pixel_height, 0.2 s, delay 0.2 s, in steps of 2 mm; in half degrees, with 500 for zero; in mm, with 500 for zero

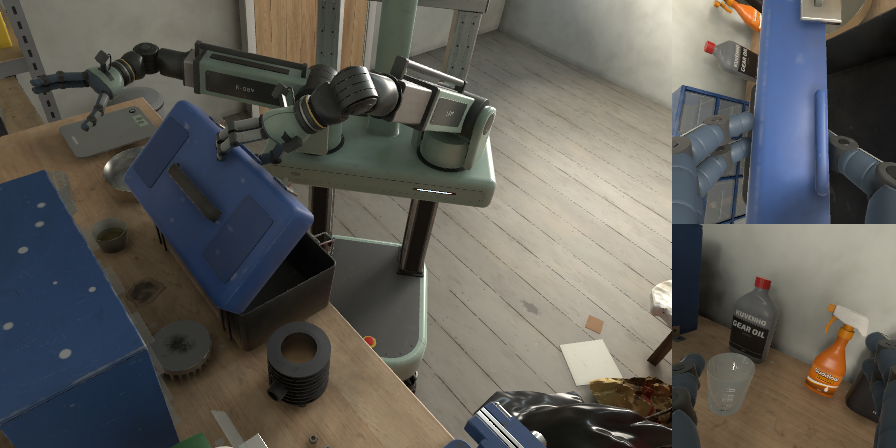R -567 629 1008, -55 7 -83, -80 -33 50, 126, tips 0 -75 146, 12 74 147, -12 74 147. L -145 549 741, -80 60 6, 56 71 43, 45, tips 0 32 144, 12 -31 145, -12 -31 145. Camera 1708, 4 69 72, 100 -6 0

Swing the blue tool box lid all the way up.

R062104540 L189154596490479477513t500508502i500494502m500495501
